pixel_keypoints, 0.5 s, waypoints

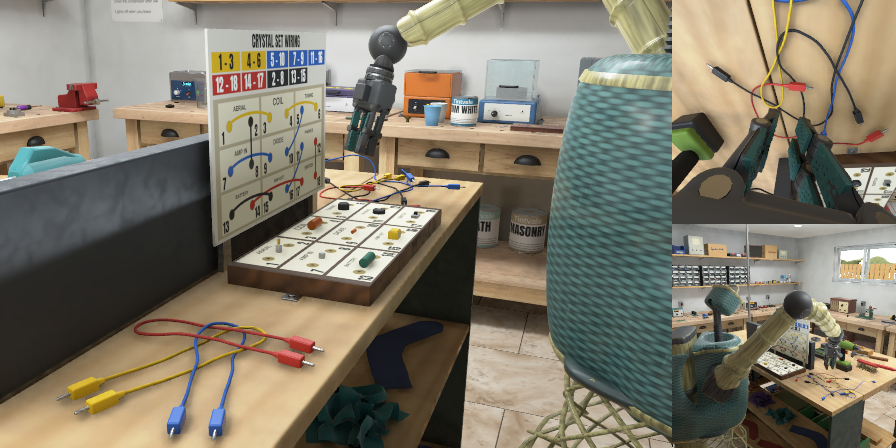R 56 -177 1460, -26 96 7, 65 23 -73, 24. Base. Camera 1219, 2 -96 -27

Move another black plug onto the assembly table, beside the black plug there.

R525348453504426427524428437 B500500500
